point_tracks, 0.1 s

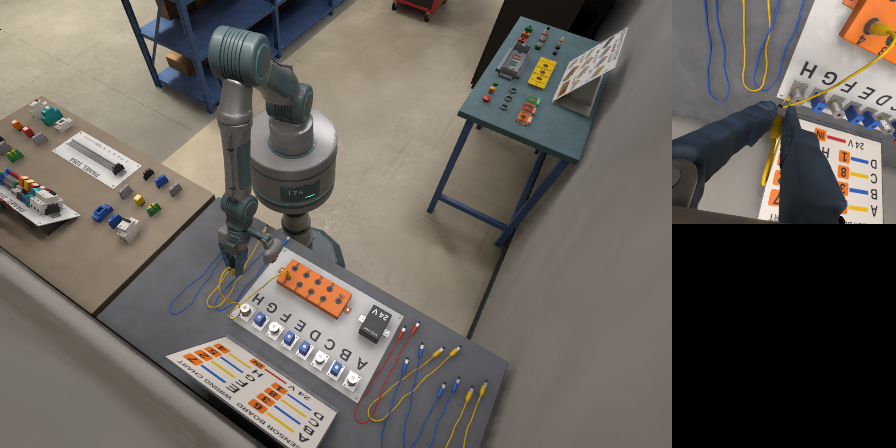R -302 142 1175, -17 79 59, 89 38 -25, 12. Base. Camera 1254, 5 -55 -84
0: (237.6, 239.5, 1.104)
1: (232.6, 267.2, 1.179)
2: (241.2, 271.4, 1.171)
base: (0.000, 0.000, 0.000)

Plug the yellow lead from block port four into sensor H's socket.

0: (244.1, 251.1, 1.107)
1: (238.0, 281.0, 1.171)
2: (243.3, 283.8, 1.165)
